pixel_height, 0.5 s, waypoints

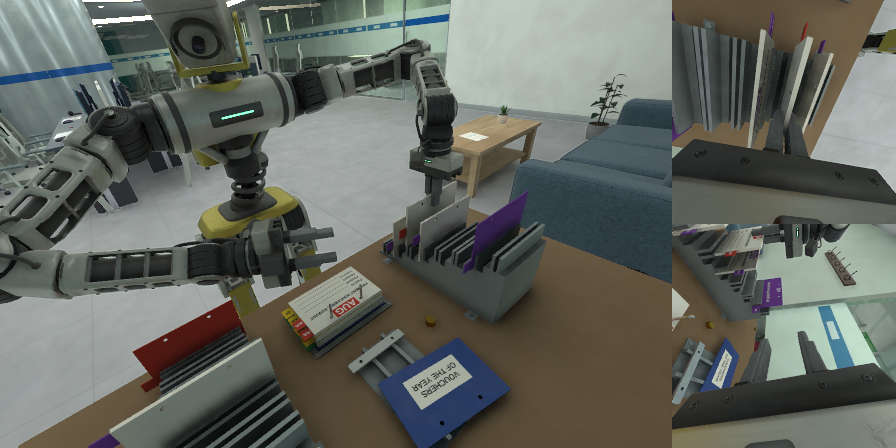R -47 310 419, 99 1 13, 0 -99 11, 39. L 195 365 640, 1 100 0, -59 1 81, 4. Base. Camera 544, -6 54 84, 99 11 0

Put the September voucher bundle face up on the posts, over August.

R325228234484500476500 L416170273512496512496 B500500500
